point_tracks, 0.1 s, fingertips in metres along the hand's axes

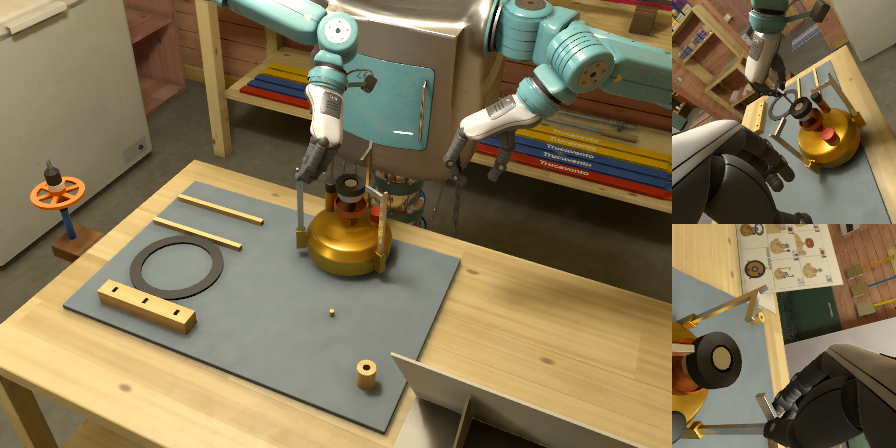R -49 -84 1051, -43 76 49, 17 60 -79, 0, tips 15 39 124, 21 54 125, 4 54 125. L 218 -79 989, -1 77 64, 100 -1 4, 34, tips 15 -22 124, 21 -71 125, 4 -72 125. Base. Camera 792, 1 -77 -64
0: (337.0, 110.0, 0.993)
1: (304.6, 168.8, 1.059)
2: (306.2, 175.3, 1.043)
3 thumb: (0.015, 0.039, 0.124)
4 index: (0.021, 0.054, 0.125)
5 middle: (0.004, 0.054, 0.125)
10: (489.5, 102.7, 0.913)
11: (493.8, 171.8, 0.990)
12: (459.0, 172.1, 0.988)
13 thumb: (0.015, -0.022, 0.124)
14 index: (0.021, -0.071, 0.125)
15 middle: (0.004, -0.072, 0.125)
base: (0.000, 0.000, 0.000)

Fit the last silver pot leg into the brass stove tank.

0: (336.9, 110.7, 0.993)
1: (304.6, 169.4, 1.060)
2: (306.2, 175.9, 1.044)
3 thumb: (0.017, 0.056, 0.117)
4 index: (0.020, 0.042, 0.121)
5 middle: (0.004, 0.048, 0.122)
